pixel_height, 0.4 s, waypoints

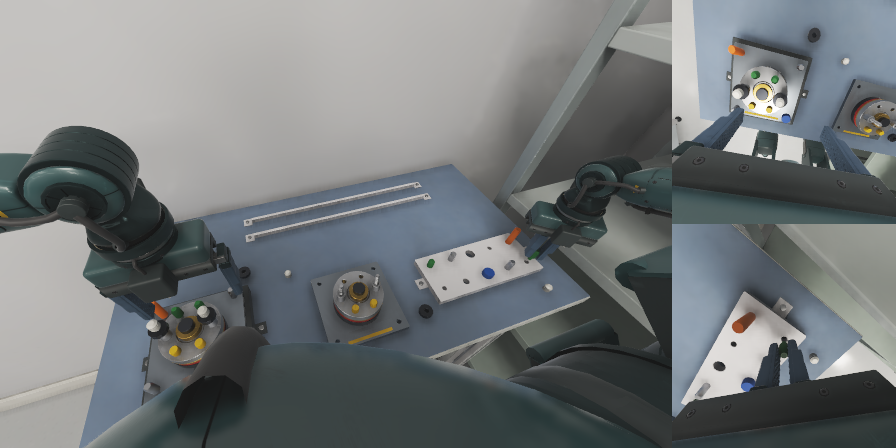R 443 478 348, 0 100 1, 93 0 -38, 12. L -198 340 171, 0 100 0, 95 0 31, 107. Base. Camera 530, 0 74 67, 100 0 0

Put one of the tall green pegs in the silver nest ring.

R521240104499490500488 L192296190 B500500500
